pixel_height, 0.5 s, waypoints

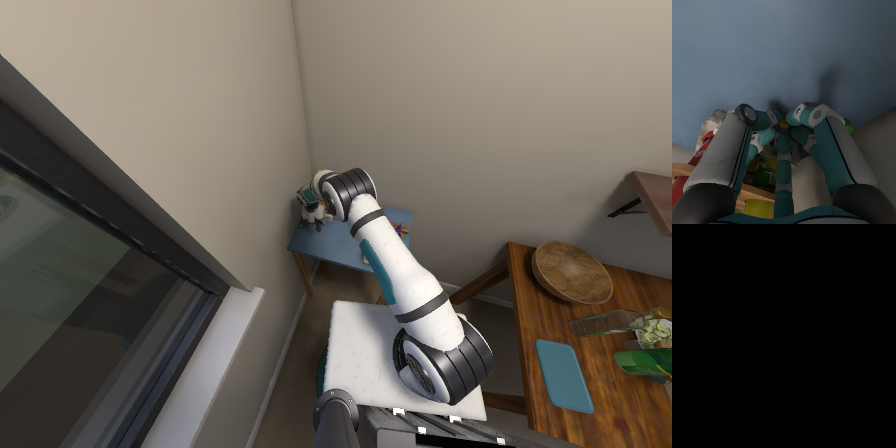R -95 917 624, 6 98 18, -81 -6 58, 19, tips 0 -18 146, 17 -5 146, 10 14 146, -10 14 146, -18 -6 146. Base. Camera 945, 0 83 55, 100 0 0

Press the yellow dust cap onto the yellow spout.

R315221018500500500499t500501501i499500501m500500501r500499501l502501501 B500500500
